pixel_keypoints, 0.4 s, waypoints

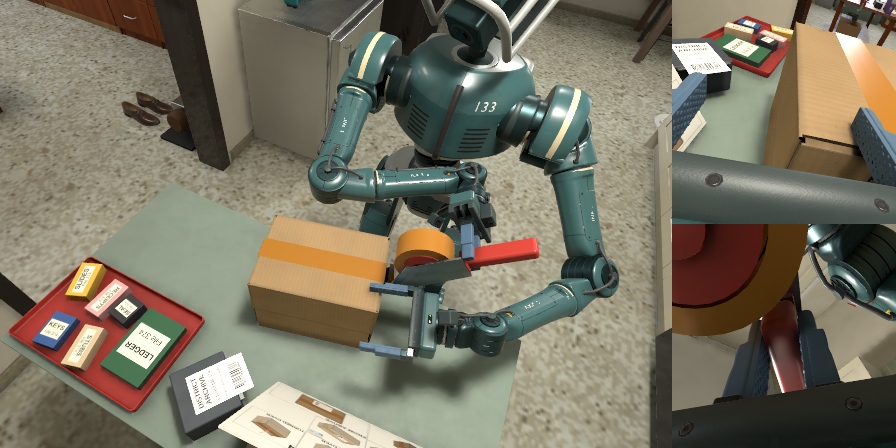R 245 64 716, -20 76 -62, 53 61 58, 22. L 66 174 747, -97 -11 20, 21 -78 59, 110. Base. Camera 893, 6 -62 -79

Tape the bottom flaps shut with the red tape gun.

R624497536622564549625573531 L596652512538597519527689515 B500500500
